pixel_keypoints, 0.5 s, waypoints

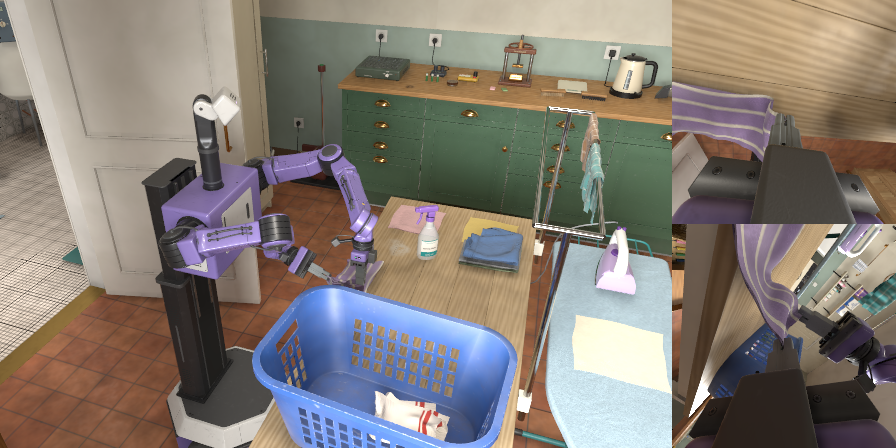R -32 172 1861, 83 44 -34, 50 -86 11, 3. L 81 184 1840, -3 90 43, -34 39 -86, 2. Base. Camera 2032, -1 -85 -53

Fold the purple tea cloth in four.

R463535507494558513495553515 L530513519527563517528562512 B500500500
